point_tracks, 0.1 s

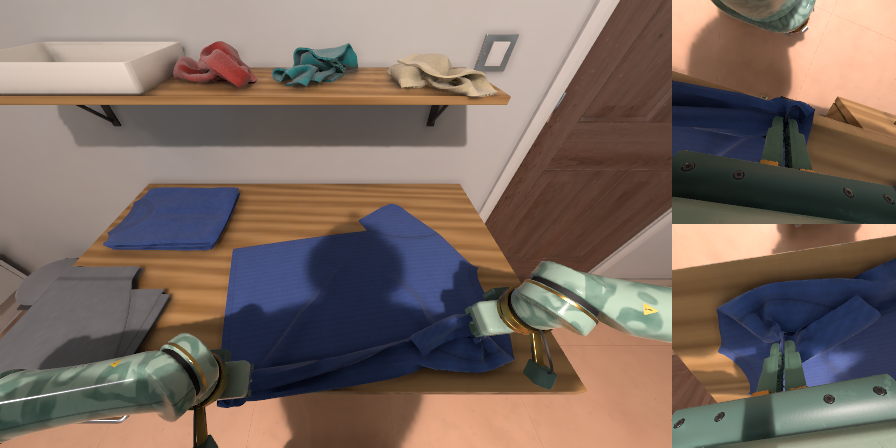R 284 206 483, -1 55 84, -100 7 -7, 4. L -195 309 461, -1 60 80, -100 6 -6, 5. Base. Head 0 45. Camera 1331, 0 -71 -70
0: (516.3, 312.2, 0.383)
1: (483.6, 326.1, 0.484)
2: (471.9, 327.4, 0.482)
10: (206.1, 380.1, 0.365)
11: (225.5, 386.3, 0.460)
12: (239.0, 384.9, 0.462)
base: (0.000, 0.000, 0.000)
head: (-0.001, 0.782)

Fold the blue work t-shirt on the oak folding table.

0: (508.9, 312.8, 0.399)
1: (476.3, 322.5, 0.503)
2: (467.0, 323.5, 0.502)
10: (206.2, 380.1, 0.366)
11: (225.1, 386.4, 0.460)
12: (239.4, 385.0, 0.462)
